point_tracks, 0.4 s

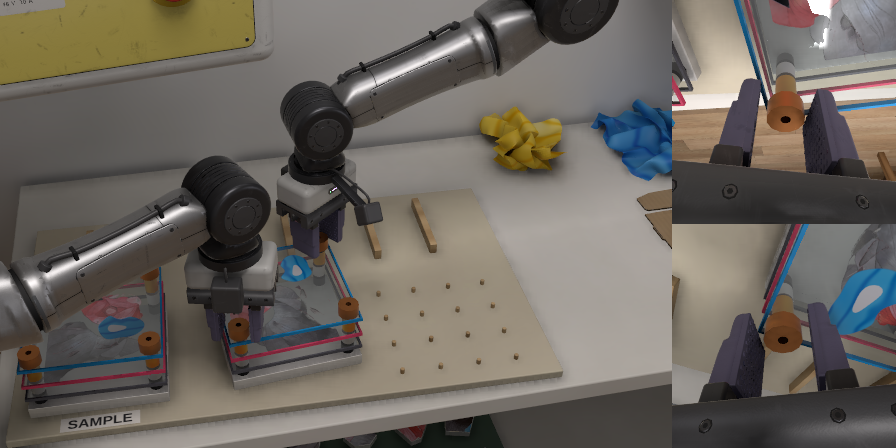R -24 16 1188, 0 80 60, -66 45 -60, 34. L -113 114 1058, 1 80 59, 100 3 -5, 34. Base. Camera 1628, 0 -80 -60
0: (315.7, 157.2, 1.116)
1: (330.6, 225.9, 1.204)
2: (302.6, 245.3, 1.172)
10: (228.5, 239.4, 0.987)
11: (259.6, 323.1, 1.057)
12: (213.3, 321.6, 1.059)
base: (0.000, 0.000, 0.000)

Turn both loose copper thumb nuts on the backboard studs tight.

0: (316.0, 157.4, 1.115)
1: (329.8, 234.0, 1.191)
2: (304.5, 237.8, 1.184)
10: (229.9, 240.0, 0.985)
11: (252.5, 309.6, 1.074)
12: (221.9, 335.6, 1.040)
